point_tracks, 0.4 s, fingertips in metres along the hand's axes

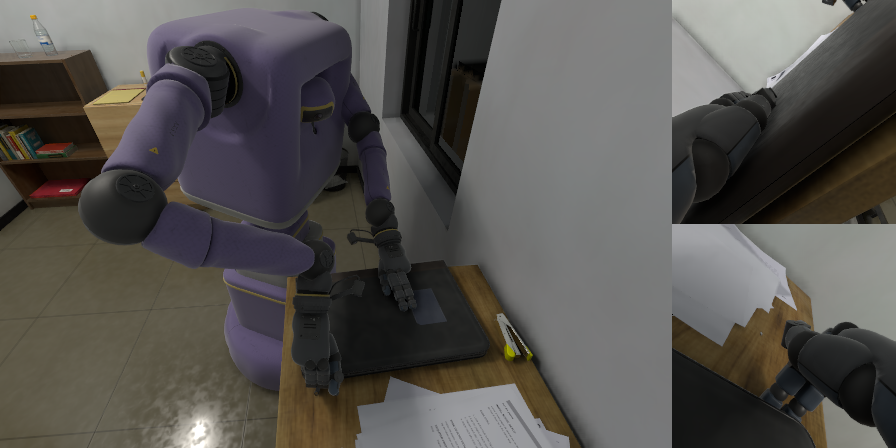R -27 263 561, 1 90 43, -7 43 -90, 0, tips 44 84 67, 26 41 107, 7 41 107. L 130 164 752, 11 97 21, -19 -19 96, 24, tips 46 -90 63, 26 -130 85, 7 -130 85. Camera 569, -3 -79 -61
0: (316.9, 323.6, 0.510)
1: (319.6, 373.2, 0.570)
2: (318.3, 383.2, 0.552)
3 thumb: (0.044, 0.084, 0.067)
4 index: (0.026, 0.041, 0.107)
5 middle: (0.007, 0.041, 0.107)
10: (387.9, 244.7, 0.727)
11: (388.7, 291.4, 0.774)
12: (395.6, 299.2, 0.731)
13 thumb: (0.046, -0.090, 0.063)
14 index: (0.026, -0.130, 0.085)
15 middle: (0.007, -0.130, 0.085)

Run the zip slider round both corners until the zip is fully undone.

0: (341.6, 318.9, 0.516)
1: (343.4, 368.3, 0.577)
2: (344.1, 378.1, 0.559)
4 index: (0.026, 0.036, 0.104)
5 middle: (0.007, 0.036, 0.105)
10: (387.9, 249.6, 0.736)
11: (389.8, 295.3, 0.782)
12: (394.3, 301.0, 0.753)
13 thumb: (0.045, -0.089, 0.064)
14 index: (0.026, -0.121, 0.093)
15 middle: (0.007, -0.121, 0.093)
